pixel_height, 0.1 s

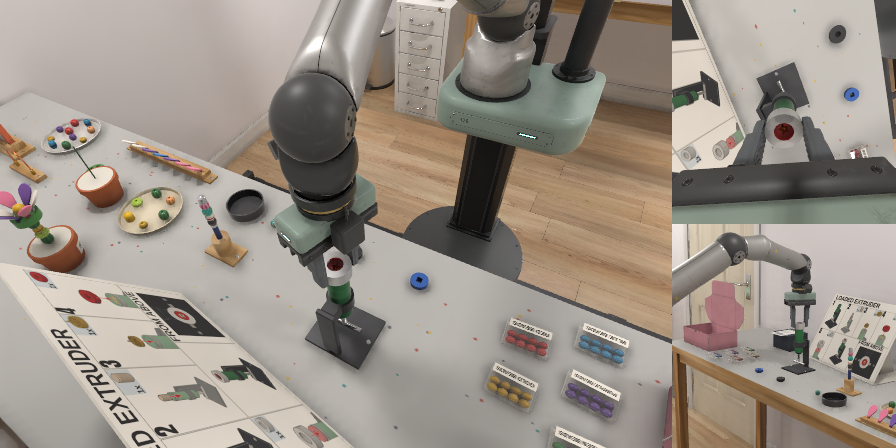R -40 430 313, 0 100 0, 76 0 65, 41. Camera 611, -7 74 67, 100 9 0

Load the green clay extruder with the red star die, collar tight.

R335266180500552500489
